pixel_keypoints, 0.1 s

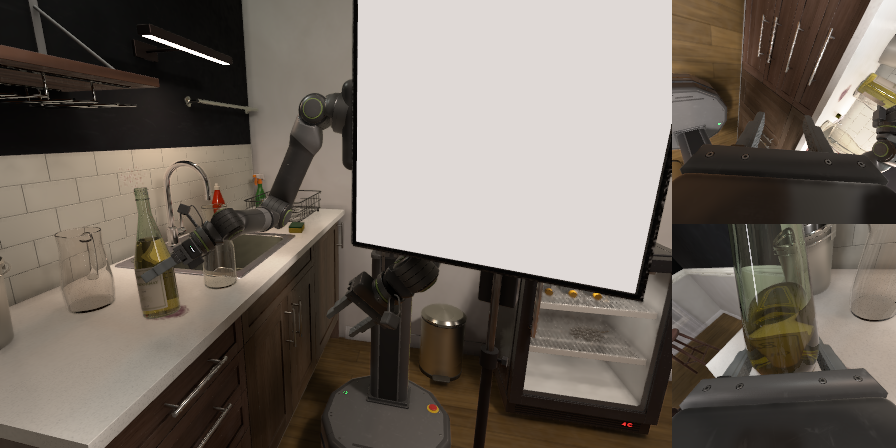R -431 115 814, -76 55 -34, -41 0 91, 77. L 16 211 759, -64 60 48, -73 -66 -17, 55. Camera 1359, -1 -97 -24

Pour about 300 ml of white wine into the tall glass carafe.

R378518531336561529336563513 L545603500
